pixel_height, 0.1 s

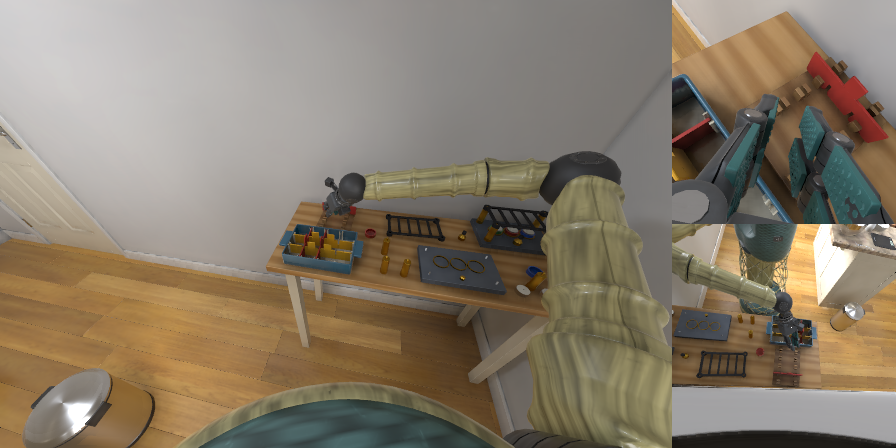R -18 521 698, -29 76 58, 89 0 45, 22. Camera 649, 0 65 76, 100 0 0

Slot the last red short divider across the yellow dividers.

R333204127500480500500
